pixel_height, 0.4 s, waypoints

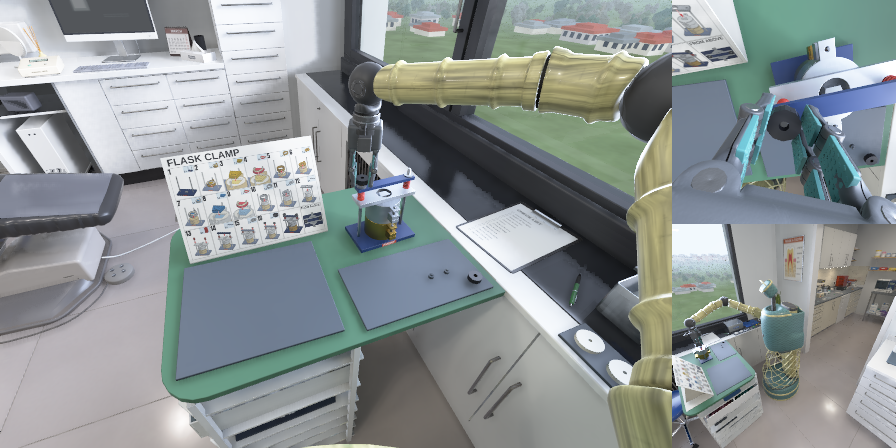R 70 425 701, 0 100 0, 99 0 -11, 32. Base. Head -5 40. Camera 656, 0 64 76, 100 0 0

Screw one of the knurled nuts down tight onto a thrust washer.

R361175231500595500492 B500500500 E499500
